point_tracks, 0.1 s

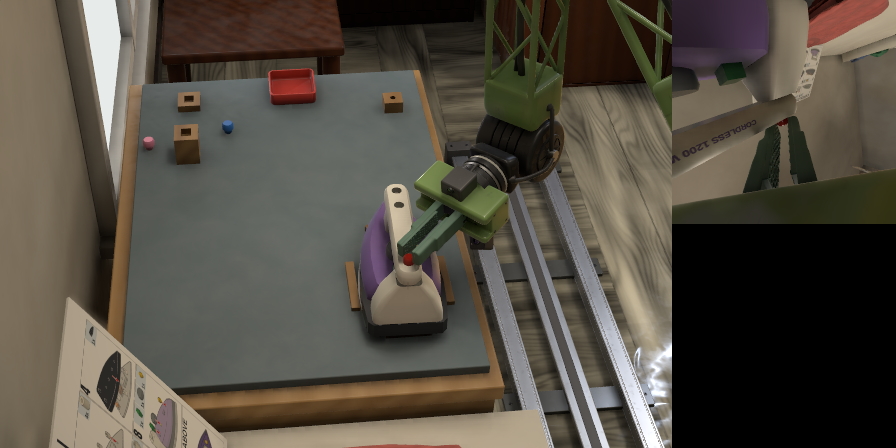R 84 40 1351, -65 61 -45, 75 43 -50, 12. Base. Camera 1054, 0 -76 -65
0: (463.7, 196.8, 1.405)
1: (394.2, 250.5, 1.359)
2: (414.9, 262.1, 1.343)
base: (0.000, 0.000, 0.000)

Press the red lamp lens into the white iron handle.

0: (463.6, 196.8, 1.405)
1: (395.7, 251.4, 1.358)
2: (413.3, 261.4, 1.344)
